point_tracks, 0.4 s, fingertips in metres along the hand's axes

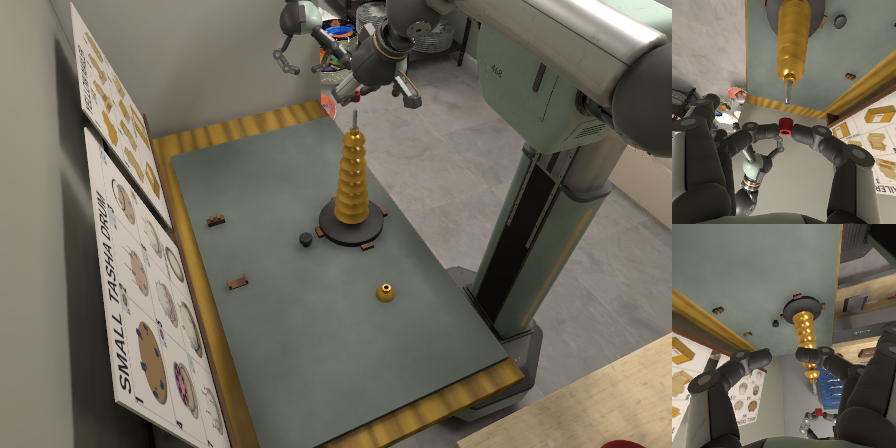R -67 -334 1013, 9 96 28, 99 -12 10, 24, tips 0 -22 129, 23 102 129, 0 20 130, -23 102 129. L 39 -230 814, -28 24 93, -81 46 -36, 11, tips 0 17 129, 23 -78 145, 0 -12 131, -23 -77 145. Base. Camera 1680, 0 -67 -74
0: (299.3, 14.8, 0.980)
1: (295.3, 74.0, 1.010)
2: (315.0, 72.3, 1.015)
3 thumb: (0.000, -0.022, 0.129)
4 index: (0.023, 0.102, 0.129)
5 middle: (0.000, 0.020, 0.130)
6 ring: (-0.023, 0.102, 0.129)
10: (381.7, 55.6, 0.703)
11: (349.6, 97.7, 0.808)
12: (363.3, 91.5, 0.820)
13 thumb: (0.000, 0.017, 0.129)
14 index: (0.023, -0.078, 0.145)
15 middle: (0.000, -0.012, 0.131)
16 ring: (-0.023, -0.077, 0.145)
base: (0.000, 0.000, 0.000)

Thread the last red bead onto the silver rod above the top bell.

0: (299.3, 14.8, 0.980)
1: (295.2, 74.0, 1.010)
2: (315.1, 72.3, 1.015)
4 index: (0.023, 0.103, 0.129)
10: (381.3, 67.8, 0.717)
11: (352.3, 106.5, 0.825)
12: (361.0, 102.5, 0.832)
13 thumb: (0.000, 0.009, 0.124)
15 middle: (0.000, 0.001, 0.124)
